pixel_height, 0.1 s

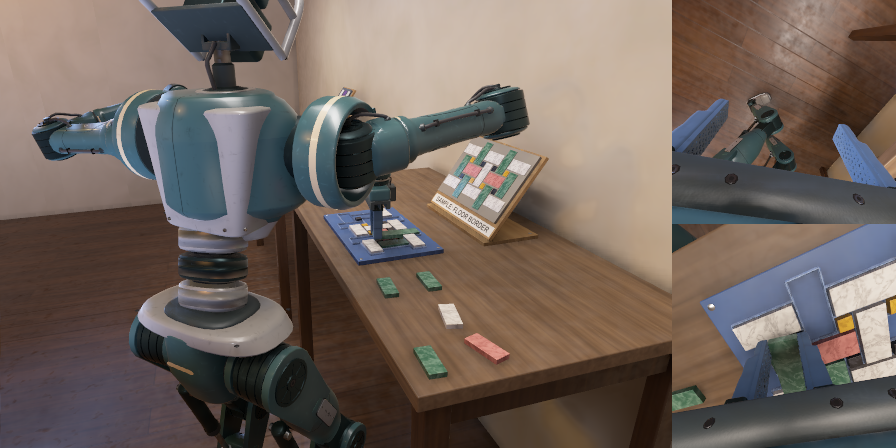R 86 433 1070, 1 100 0, -10 0 99, 29. L -420 333 1281, 0 100 0, 86 0 50, 110. Base. Camera 485, -1 36 93, 100 3 0

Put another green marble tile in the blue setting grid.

R358228048500487501472 L187173151 B500500500
